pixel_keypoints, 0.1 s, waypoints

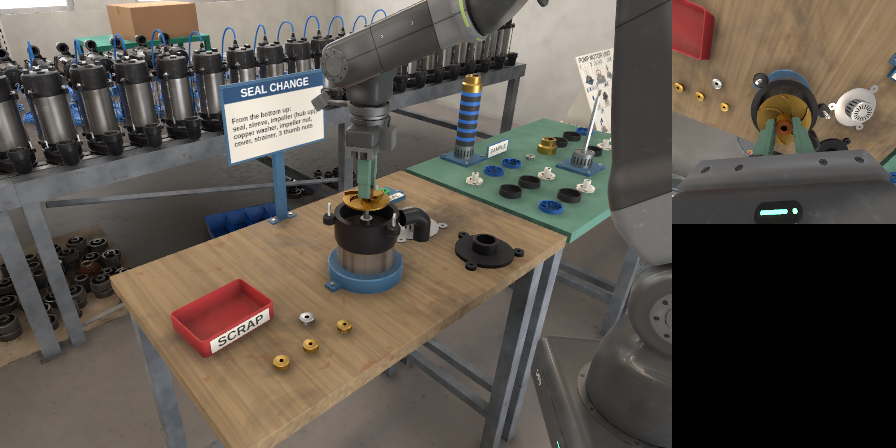R 55 -65 843, 1 87 49, 32 -46 83, 24. Camera 534, -1 -87 -49

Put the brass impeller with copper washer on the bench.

R507318481505424494509418472
